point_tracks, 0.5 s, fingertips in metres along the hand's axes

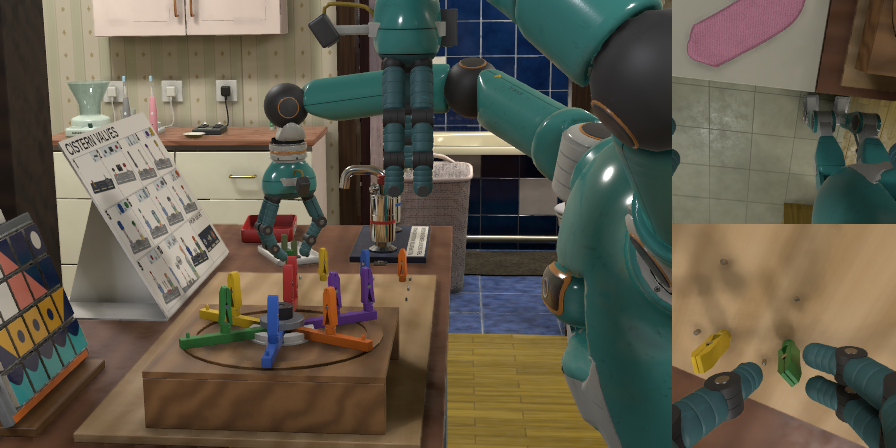R -72 41 1754, 3 98 21, -92 11 -38, 25, tips 0 -22 145, 12 20 146, -12 21 146. L 62 -52 935, 2 98 21, 5 -21 98, 126, tips 0 75 145, 12 -74 147, -12 -74 147. Base. Camera 466, -2 -98 -20
0: (288.1, 175.6, 1.729)
1: (303.8, 246.5, 1.763)
2: (277.9, 249.7, 1.746)
3 thumb: (0.000, -0.022, 0.145)
4 index: (0.012, 0.020, 0.146)
5 middle: (-0.012, 0.021, 0.146)
10: (406.2, 23.2, 0.910)
11: (405.6, 151.4, 1.006)
12: (407.5, 177.1, 0.863)
13 thumb: (0.000, 0.075, 0.145)
14 index: (0.012, -0.074, 0.147)
15 middle: (-0.012, -0.074, 0.147)
base: (0.000, 0.000, 0.000)

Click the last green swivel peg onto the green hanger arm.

0: (288.4, 179.1, 1.731)
1: (299.7, 250.4, 1.761)
2: (282.3, 252.5, 1.750)
3 thumb: (0.000, -0.014, 0.145)
4 index: (0.012, 0.011, 0.146)
5 middle: (-0.012, 0.014, 0.146)
